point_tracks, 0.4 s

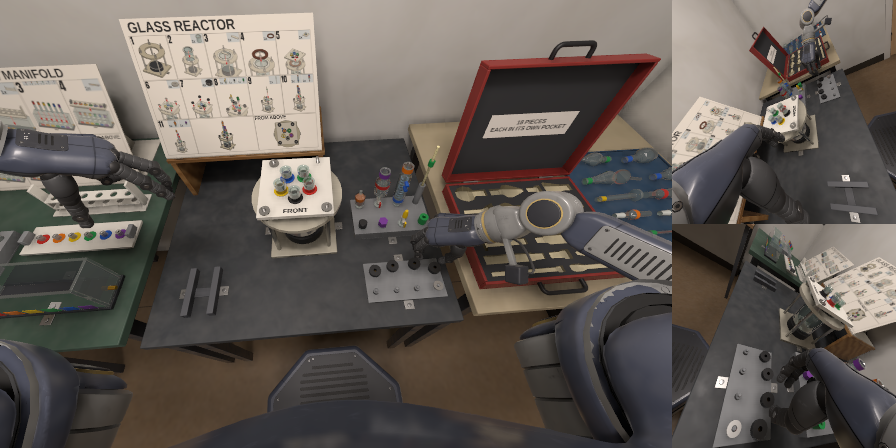R 215 72 586, 0 53 85, -94 -29 18, 32, tips 15 23 125, 23 70 126, 6 70 126, -10 40 66, -22 39 59. L -322 -29 403, 0 54 84, -86 43 -27, 96, tips 15 11 123, 24 -105 124, 6 -105 125, -10 -40 66, -22 -39 59. Base. Camera 618, 0 -54 -84
0: (451.0, 227.2, 0.484)
1: (442.6, 258.8, 0.581)
2: (419.1, 251.4, 0.591)
3: (0.015, 0.023, 0.125)
4: (0.023, 0.070, 0.126)
5: (0.006, 0.070, 0.126)
6: (-0.010, 0.040, 0.066)
7: (-0.022, 0.039, 0.059)
10: (55.8, 142.1, 0.301)
11: (84.1, 220.3, 0.387)
12: (165.2, 189.2, 0.419)
13: (0.015, 0.011, 0.123)
14: (0.024, -0.105, 0.124)
15: (0.006, -0.105, 0.125)
16: (-0.010, -0.040, 0.066)
17: (-0.022, -0.039, 0.059)
base: (0.000, 0.000, 0.000)

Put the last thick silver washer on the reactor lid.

0: (464.4, 254.3, 0.510)
1: (454.3, 281.1, 0.605)
2: (431.9, 272.2, 0.617)
7: (-0.021, 0.039, 0.059)
10: (56.2, 141.8, 0.302)
11: (84.3, 220.0, 0.388)
12: (165.3, 189.0, 0.419)
14: (0.024, -0.105, 0.125)
16: (-0.010, -0.040, 0.065)
17: (-0.021, -0.039, 0.059)
